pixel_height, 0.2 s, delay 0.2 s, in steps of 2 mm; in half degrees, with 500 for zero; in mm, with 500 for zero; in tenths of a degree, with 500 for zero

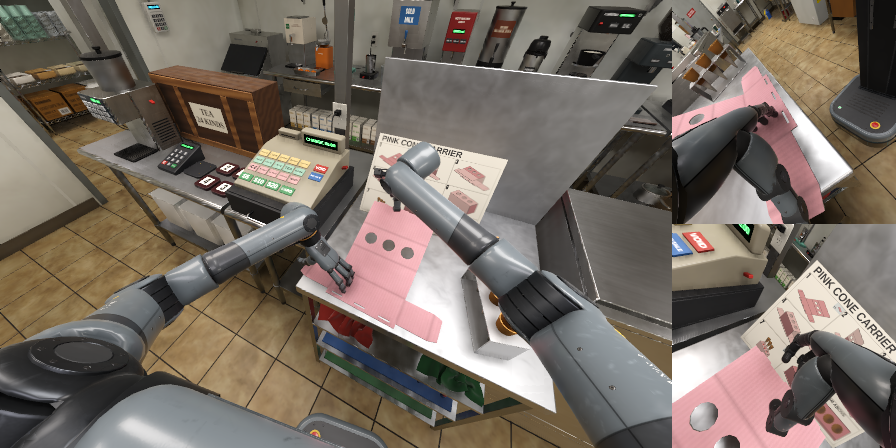R 188 485 569, -2 100 -6, 18 6 98, 37, tips 17 10 114, 27 82 115, 6 44 75, -13 40 66. L -43 639 399, -10 99 7, -86 -12 49, 96, tips 17 37 106, 32 -130 107, 6 -131 107, -20 -131 104. Base. Camera 1530, 0 72 70, 100 0 0

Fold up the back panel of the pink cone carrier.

R404208509496500502501t500501500i500500500m500500500r500500500 L321275444500500502500t500500500i500501501m500504503r500500500 B500500500
